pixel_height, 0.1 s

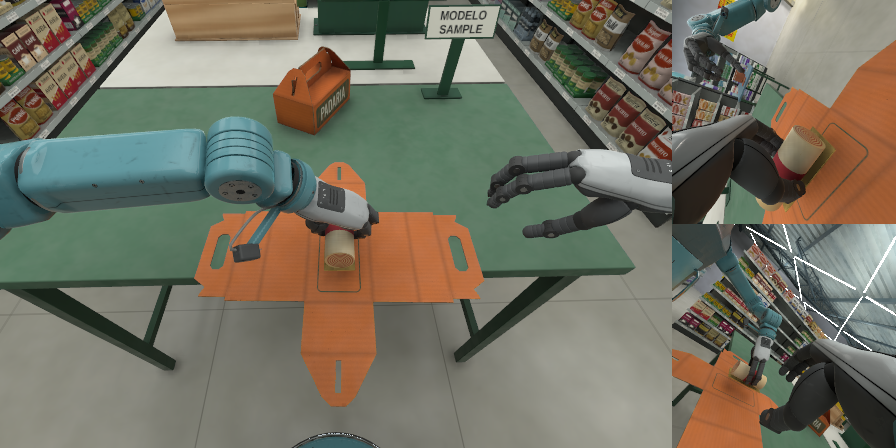R 220 287 236, -54 82 19, -77 -57 28, 55, tips 15 12 125, 21 81 125, 4 82 125. L 7 399 292, 0 94 34, -100 0 1, 39, tips 15 -18 125, 21 -72 125, 4 -73 125. Base. Head 0 53. Camera 467, 0 79 61, 100 0 0

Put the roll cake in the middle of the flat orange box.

R518218173503500503501t500500500i500500500m500500500 L340232060500500500485t500489498i500506499m500504499 B500500500
